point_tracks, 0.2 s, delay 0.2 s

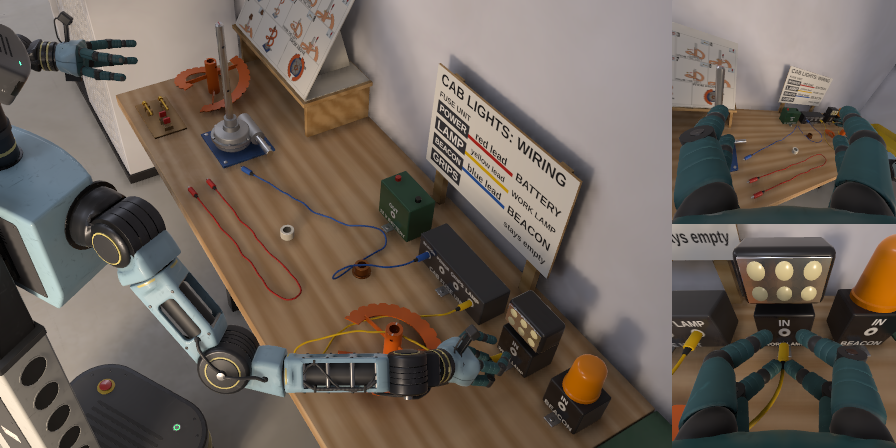R 292 245 1321, 78 -2 62, 49 63 -61, 23, tips 19 -19 131, 19 20 131, -19 8 128, -19 -10 129. L -438 -341 1468, 100 3 9, 7 46 -88, 112, tips 19 66 131, 19 -66 131, -19 -66 131, -19 66 131. Base. Camera 1180, 1 -70 -72
0: (447.6, 363.0, 1.246)
1: (484.5, 345.7, 1.334)
2: (499.0, 362.7, 1.308)
3: (0.019, -0.019, 0.131)
4: (0.019, 0.020, 0.131)
5: (-0.019, 0.008, 0.128)
6: (-0.019, -0.010, 0.129)
10: (64.3, 56.1, 1.457)
11: (117.5, 67.3, 1.410)
12: (129.9, 51.0, 1.527)
13: (0.019, 0.066, 0.131)
14: (0.019, -0.066, 0.131)
15: (-0.019, -0.066, 0.131)
16: (-0.019, 0.066, 0.131)
base: (0.000, 0.000, 0.000)

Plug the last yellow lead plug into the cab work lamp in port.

0: (454.7, 362.0, 1.246)
1: (489.5, 343.5, 1.335)
2: (504.7, 360.2, 1.310)
3: (0.019, -0.020, 0.131)
4: (0.019, 0.020, 0.130)
5: (-0.019, -0.005, 0.121)
6: (-0.019, 0.006, 0.120)
10: (64.5, 56.1, 1.458)
11: (117.6, 67.3, 1.410)
12: (130.0, 51.0, 1.527)
